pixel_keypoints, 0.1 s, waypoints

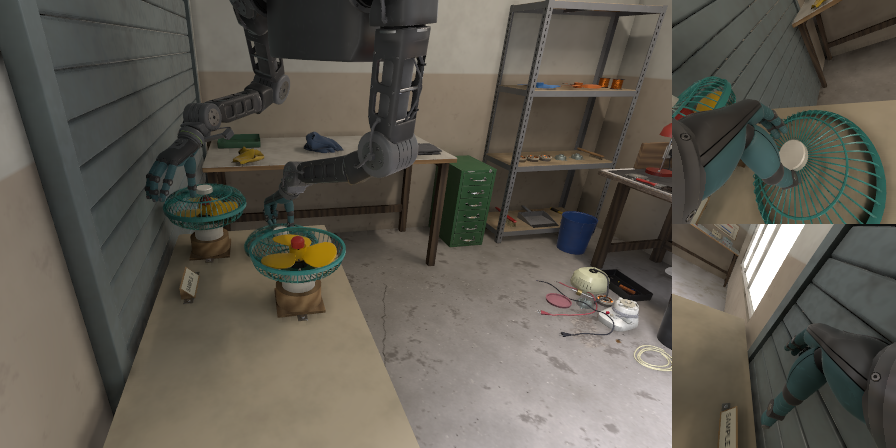R -384 -71 943, -10 98 18, -30 14 -94, 96, tips 15 -12 123, 21 106 124, 4 106 125, -13 107 122. L -178 1 1259, -1 91 42, 78 27 -56, 65, tips 15 -8 124, 24 -88 126, 6 -87 125, -10 -40 66. Base. Camera 608, 2 -91 -42

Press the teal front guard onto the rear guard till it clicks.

R343380499357453499324458500 L443452503453508505436499501t500495500i499503500m500503500r500500500 B500500500
